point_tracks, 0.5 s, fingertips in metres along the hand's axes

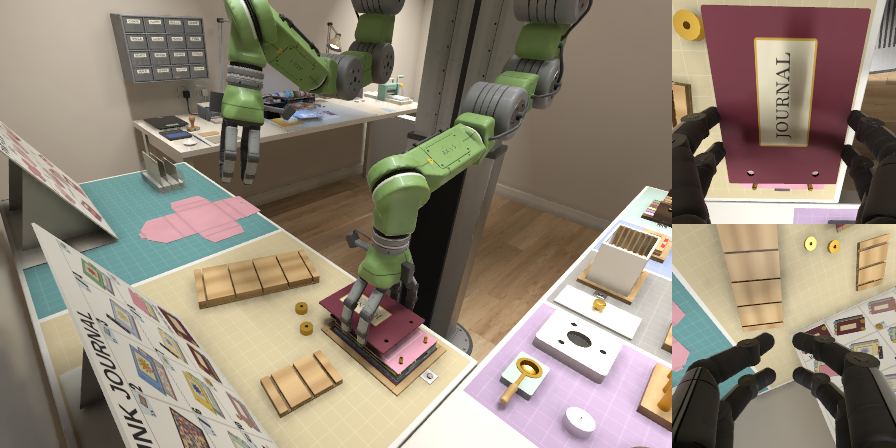R -178 -88 658, -17 94 29, 36 34 -87, 15, tips 19 -16 147, 18 16 147, -18 16 147, -18 -16 146. L 78 164 663, -5 87 49, 74 -30 61, 111, tips 18 63 147, 18 -64 147, -18 -63 147, -18 63 147. Base. Camera 518, 5 -87 -49
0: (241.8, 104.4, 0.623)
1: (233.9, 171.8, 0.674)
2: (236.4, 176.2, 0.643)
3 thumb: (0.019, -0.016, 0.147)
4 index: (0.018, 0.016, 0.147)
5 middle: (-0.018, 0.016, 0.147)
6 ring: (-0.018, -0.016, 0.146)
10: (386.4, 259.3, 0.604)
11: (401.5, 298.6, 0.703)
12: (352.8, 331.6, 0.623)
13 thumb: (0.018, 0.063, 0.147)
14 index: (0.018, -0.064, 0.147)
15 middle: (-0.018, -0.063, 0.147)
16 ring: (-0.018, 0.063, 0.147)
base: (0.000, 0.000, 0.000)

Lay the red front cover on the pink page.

0: (241.6, 104.5, 0.623)
1: (233.7, 171.9, 0.674)
2: (236.3, 176.4, 0.643)
10: (397.6, 265.8, 0.589)
11: (408.9, 306.8, 0.684)
12: (365.9, 337.4, 0.613)
13 thumb: (0.018, 0.058, 0.148)
14 index: (0.018, -0.053, 0.149)
15 middle: (-0.018, -0.053, 0.149)
16 ring: (-0.018, 0.050, 0.150)
